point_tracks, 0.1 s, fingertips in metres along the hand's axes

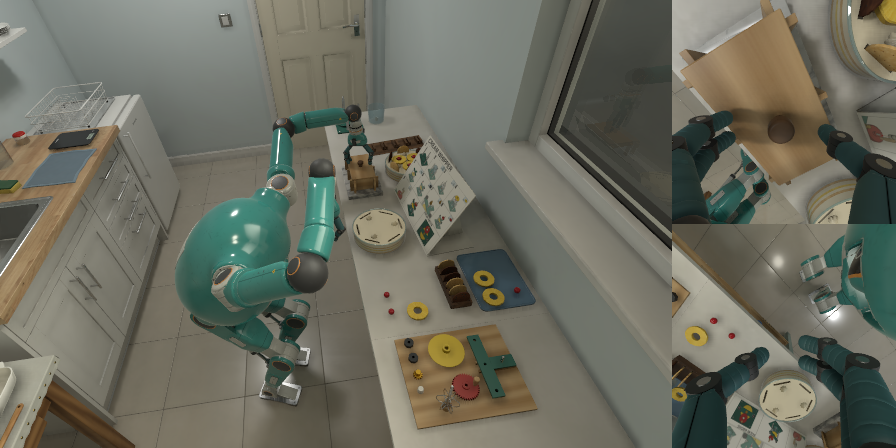R -23 31 1189, 6 73 68, -83 -34 44, 30, tips 0 -24 146, 12 23 147, -12 22 146. L 114 -288 1762, 18 76 62, 89 14 -43, 85, tips 0 44 145, 12 -58 143, -12 -58 143. Base. Camera 1110, -7 -73 -68
0: (324.5, 203.4, 1.108)
1: (334.2, 235.9, 1.178)
2: (321.1, 230.3, 1.200)
3 thumb: (0.000, -0.024, 0.146)
4 index: (0.012, 0.023, 0.147)
5 middle: (-0.012, 0.022, 0.146)
10: (356.0, 136.8, 1.687)
11: (370.5, 161.1, 1.739)
12: (349.4, 159.5, 1.784)
13 thumb: (0.000, 0.044, 0.145)
14 index: (0.012, -0.058, 0.143)
15 middle: (-0.012, -0.058, 0.143)
base: (0.000, 0.000, 0.000)

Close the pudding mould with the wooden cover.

0: (324.4, 203.5, 1.107)
1: (334.1, 236.0, 1.178)
2: (321.0, 230.4, 1.200)
10: (355.6, 131.2, 1.663)
11: (369.1, 156.1, 1.719)
12: (349.2, 154.4, 1.759)
13 thumb: (0.000, 0.043, 0.145)
14 index: (0.012, -0.048, 0.146)
15 middle: (-0.012, -0.047, 0.146)
